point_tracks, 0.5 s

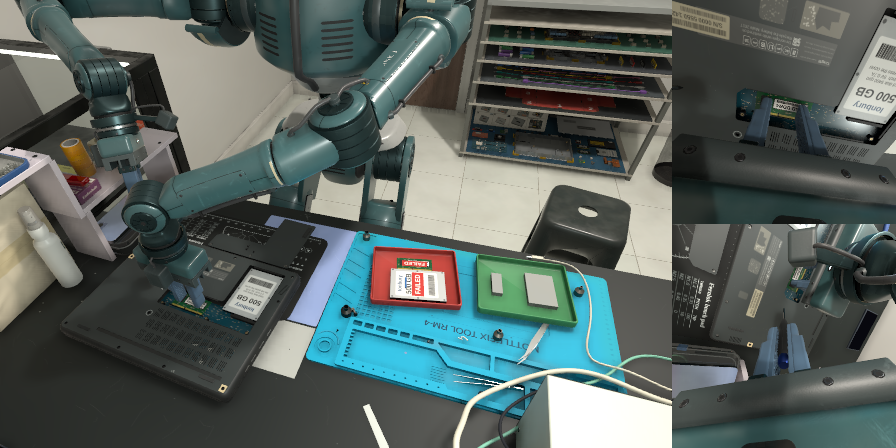R -335 -32 731, 16 94 32, 25 27 -93, 10. L -260 128 749, 4 73 68, 92 24 -31, 30. Base. Camera 625, -3 -74 -67
0: (118.6, 134.6, 0.693)
1: (142.3, 202.2, 0.745)
2: (139.3, 206.2, 0.717)
10: (167.0, 248.5, 0.667)
11: (199.6, 299.5, 0.741)
12: (176.6, 291.4, 0.756)
base: (0.000, 0.000, 0.000)

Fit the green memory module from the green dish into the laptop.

0: (118.6, 134.6, 0.693)
1: (141.9, 202.9, 0.740)
2: (139.8, 205.5, 0.722)
10: (169.8, 254.1, 0.676)
11: (201.6, 304.0, 0.750)
12: (178.9, 295.9, 0.765)
